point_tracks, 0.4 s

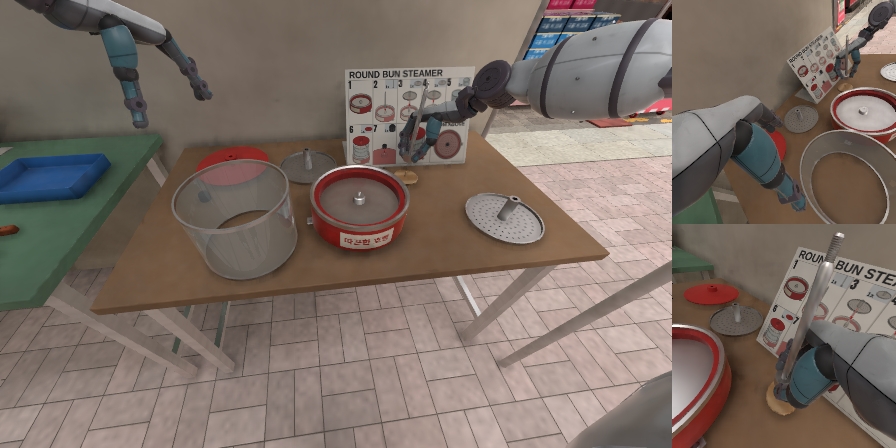R 224 -215 738, -32 78 54, -50 -62 60, 22, tips 21 34 153, 34 76 154, 9 77 154. L -299 -223 452, 16 73 66, -39 66 -64, 119, tips 21 14 152, 30 -130 154, 6 -130 154. Base. Camera 489, 0 -69 -73
0: (430.5, 110.8, 0.673)
1: (414.1, 154.9, 0.726)
2: (404.7, 148.6, 0.751)
3: (0.021, 0.034, 0.153)
4: (0.034, 0.076, 0.154)
5: (0.009, 0.077, 0.154)
10: (125.8, 17.9, 0.372)
11: (138.8, 116.2, 0.407)
12: (200.7, 89.9, 0.496)
13: (0.021, 0.014, 0.152)
14: (0.030, -0.130, 0.154)
15: (0.006, -0.130, 0.154)
base: (0.000, 0.000, 0.000)

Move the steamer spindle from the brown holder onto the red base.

0: (423.3, 97.5, 0.634)
1: (409.8, 145.4, 0.686)
2: (401.5, 142.3, 0.698)
3: (0.024, 0.062, 0.144)
4: (0.032, 0.063, 0.149)
5: (0.008, 0.064, 0.149)
10: (125.1, 17.9, 0.372)
11: (138.3, 116.3, 0.407)
12: (200.3, 89.9, 0.496)
